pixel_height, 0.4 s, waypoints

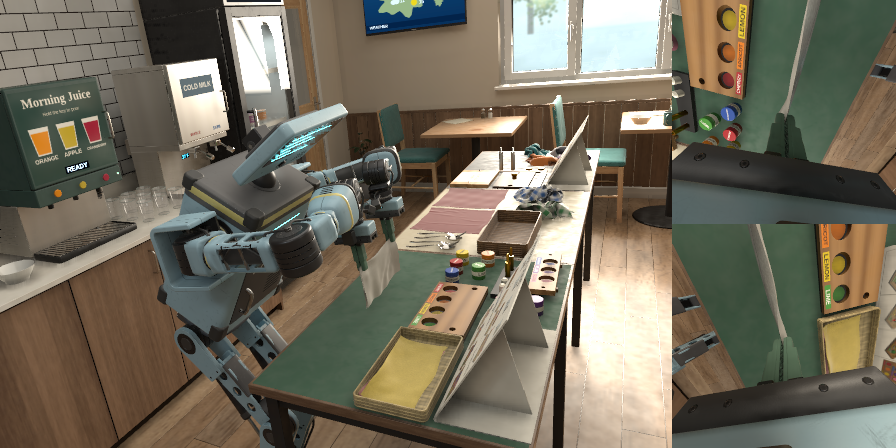R 2 589 1321, 12 99 -7, 89 -13 -44, 2. L 97 588 1504, 12 99 -6, -88 13 46, 2. Base. Camera 769, -4 33 94, 99 12 0

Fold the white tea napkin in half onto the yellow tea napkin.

R361265180500500500498 L390237181500500500498 B501463499
